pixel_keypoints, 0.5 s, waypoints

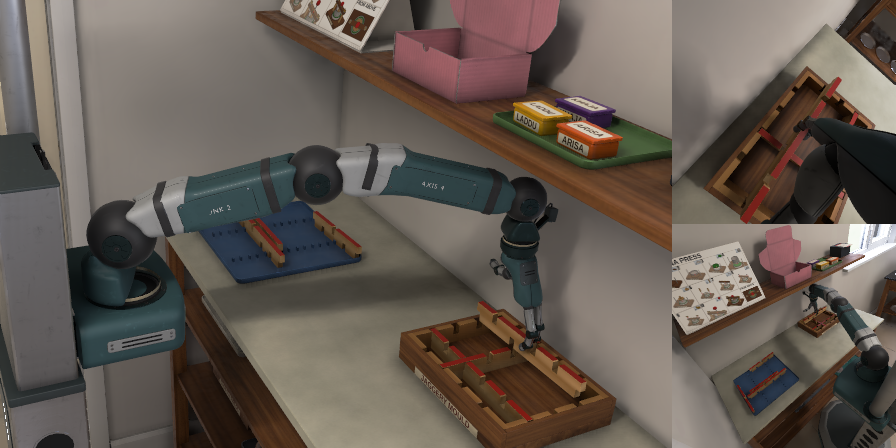R 320 153 1559, -23 48 84, 30 86 -41, 96, tips 15 -36 106, 23 130 107, 2 130 108. Base. Camera 908, 5 -90 -42

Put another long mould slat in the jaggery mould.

R696590504656589503680672504t500500500i475505490m523487504 B500500500
